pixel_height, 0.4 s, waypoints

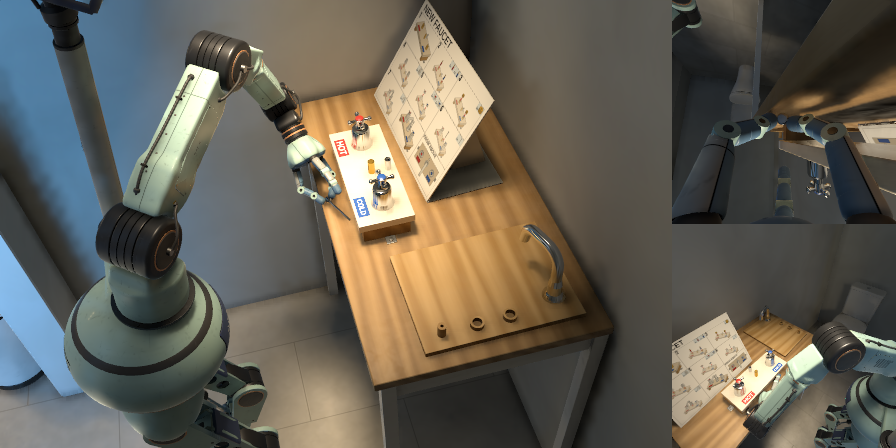R -136 1303 1237, 42 63 -65, 90 -39 20, 58, tips 0 -17 147, 10 6 146, -70 41 147. Base. Camera 1323, -7 75 66, 100 9 0

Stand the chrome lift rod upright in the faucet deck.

R327196021500500500499t500501499i500499500m500500500 B500500500
